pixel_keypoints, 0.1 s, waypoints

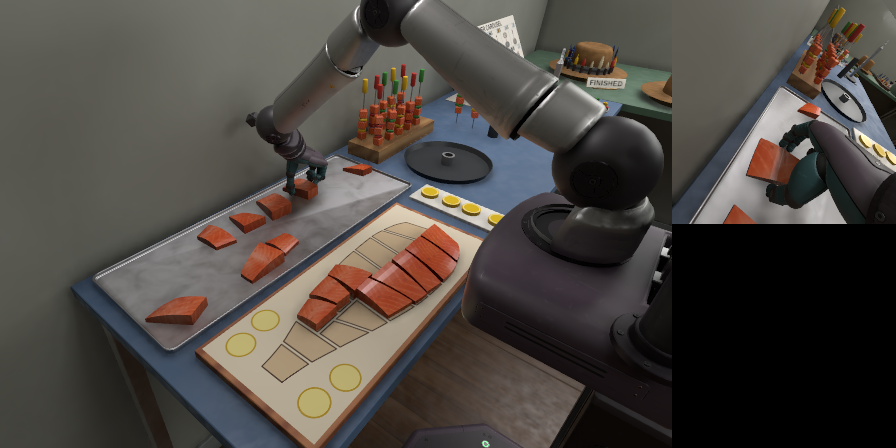R -84 -98 1088, -11 77 63, 66 -42 62, 57, tips 15 11 124, 24 83 126, 6 83 126, -10 40 66, -22 39 60. Base. Camera 571, 2 -82 -57

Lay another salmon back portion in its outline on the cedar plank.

R469379503454451500478433504t500500501i500500500m500500500l500500499 B500500500
